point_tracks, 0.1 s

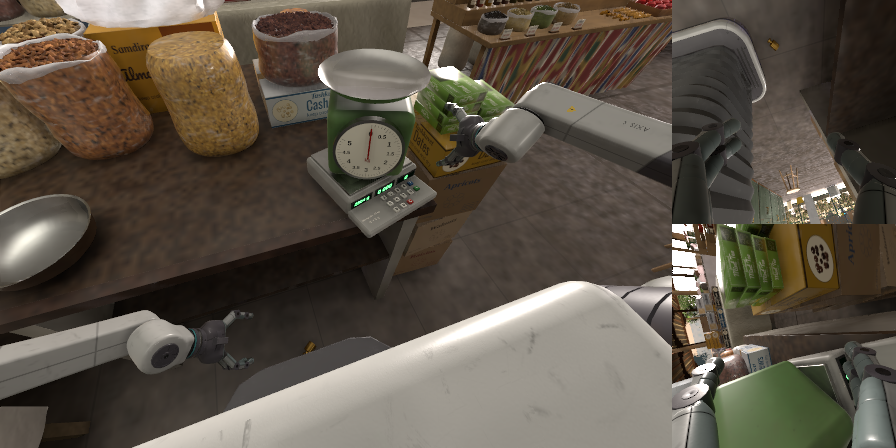R 305 -242 692, -9 -34 94, 5 94 35, 126, tips 0 -75 145, 12 74 147, -12 74 147. L -242 310 683, 44 32 84, -6 -92 38, 94, tips 0 56 146, 12 -55 147, -12 -55 147. Camera 1594, 0 -59 -81
0: (472.0, 135.8, 0.580)
1: (448.5, 105.8, 0.667)
2: (443.2, 162.1, 0.717)
3: (0.000, -0.075, 0.145)
4: (0.012, 0.074, 0.147)
5: (-0.012, 0.074, 0.147)
10: (207.6, 340.6, 0.583)
11: (247.4, 314.9, 0.705)
12: (244.3, 361.1, 0.662)
13: (0.000, 0.056, 0.146)
14: (0.012, -0.055, 0.147)
15: (-0.012, -0.055, 0.147)

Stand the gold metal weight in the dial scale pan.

0: (472.2, 135.8, 0.580)
1: (448.7, 105.8, 0.666)
2: (443.3, 162.1, 0.717)
3: (0.000, -0.076, 0.145)
5: (-0.012, 0.073, 0.147)
10: (217.2, 344.9, 0.627)
11: (250.4, 320.3, 0.753)
12: (253.1, 363.2, 0.703)
13: (0.000, 0.057, 0.146)
15: (-0.012, -0.056, 0.147)
